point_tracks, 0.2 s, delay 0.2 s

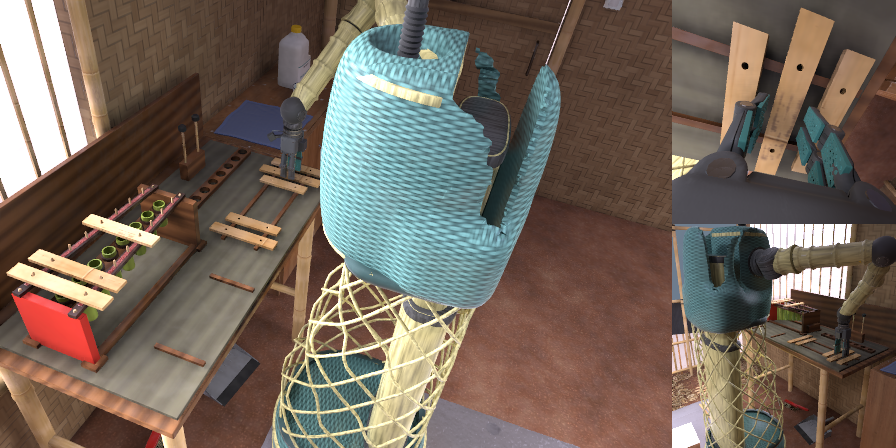R -159 -193 1819, -10 76 65, 33 -59 74, 49. Base. Camera 1084, 10 -76 -64
0: (291.4, 139.1, 1.741)
1: (286.1, 173.4, 1.793)
2: (293.7, 163.5, 1.844)
base: (0.000, 0.000, 0.000)

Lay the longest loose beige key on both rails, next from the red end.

0: (291.3, 142.0, 1.748)
1: (287.0, 174.7, 1.807)
2: (292.6, 167.5, 1.844)
